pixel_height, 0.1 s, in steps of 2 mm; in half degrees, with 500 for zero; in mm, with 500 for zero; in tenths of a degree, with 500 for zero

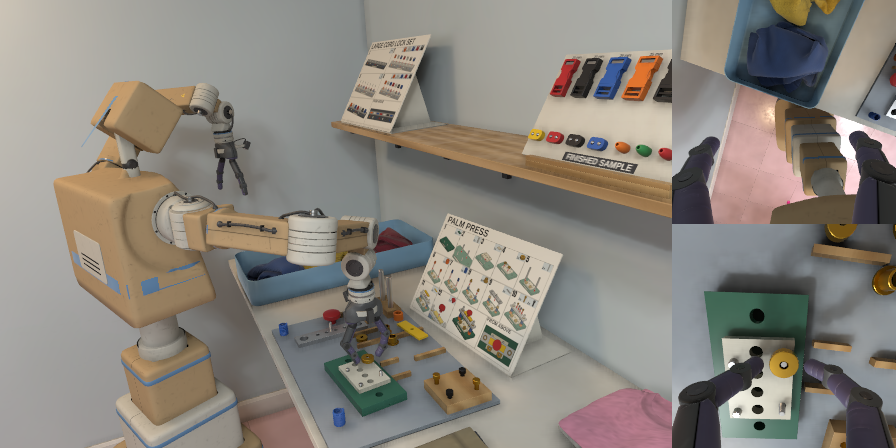R 5 675 1085, 0 100 1, 92 0 40, 40, tips 0 -29 146, 0 28 146. L -368 365 1617, 0 100 0, 67 0 -74, 126, tips 0 75 146, 0 -74 147. Base. Camera 1497, -3 30 95, 99 10 0

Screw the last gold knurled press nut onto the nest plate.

R366349417500496500499t500500501i500501500 L231187566500500500500
